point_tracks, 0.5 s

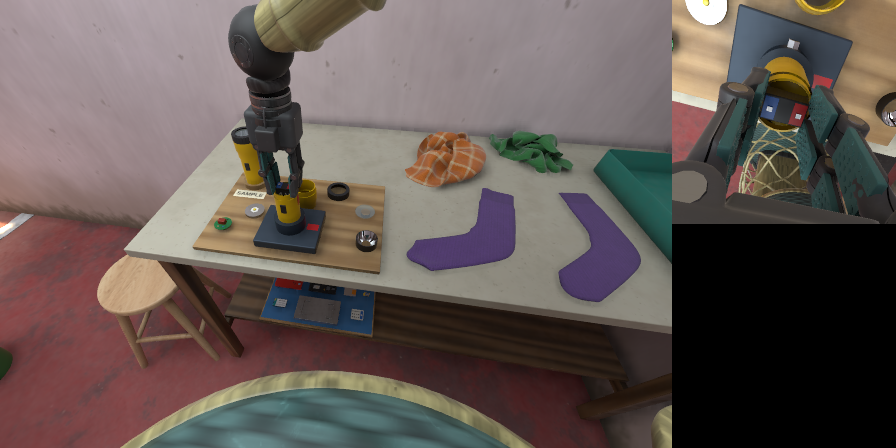R -102 -84 539, -1 70 72, 99 12 -11, 34. Camera 486, 0 -70 -72
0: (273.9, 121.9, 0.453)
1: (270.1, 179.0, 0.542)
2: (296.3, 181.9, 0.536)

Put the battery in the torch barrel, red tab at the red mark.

0: (274.0, 121.9, 0.454)
1: (266.7, 178.6, 0.544)
2: (300.2, 182.3, 0.536)
